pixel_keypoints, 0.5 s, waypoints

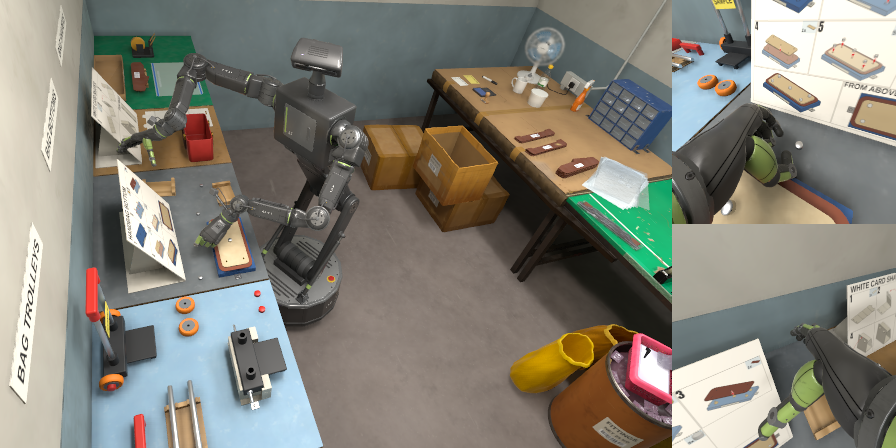R -761 -245 1649, -33 93 17, -91 -36 18, 96, tips 15 -31 112, 21 125 112, 4 125 113, -12 125 109, -29 121 88. L -520 61 1681, -56 42 71, 41 -61 68, 13, tips 17 -27 106, 17 -67 108, 6 -43 74, -10 -40 66, -21 -39 60. Base. Camera 1332, 15 -70 -70

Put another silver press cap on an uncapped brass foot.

R309357500t499499500i500500500m500501499r500500500l500500500 L370512519364525521356535516t500500500i500500500m500500500r500500500l500500500 B500500500
